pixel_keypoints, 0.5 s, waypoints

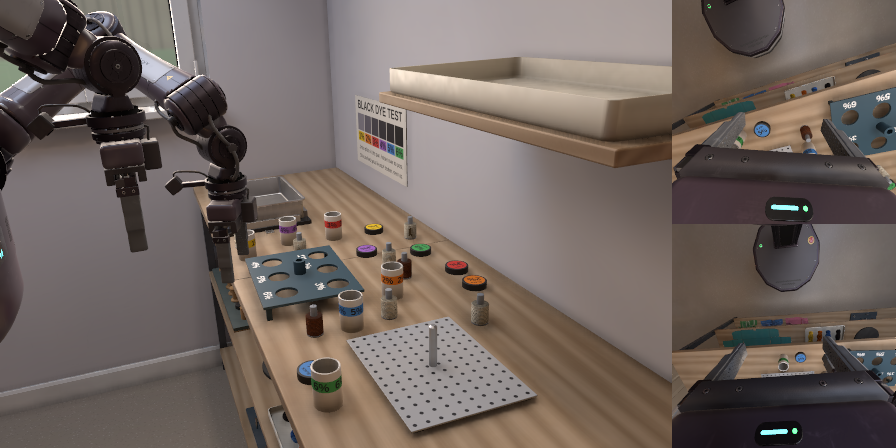R -266 4 767, 6 94 34, -34 -30 89, 110. L -176 66 1011, 5 94 34, 6 -34 94, 110. Base. Camera 587, -6 -94 -33

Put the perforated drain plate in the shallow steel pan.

R287370504304526503300482503 L393457502408533502392578502 B604551472
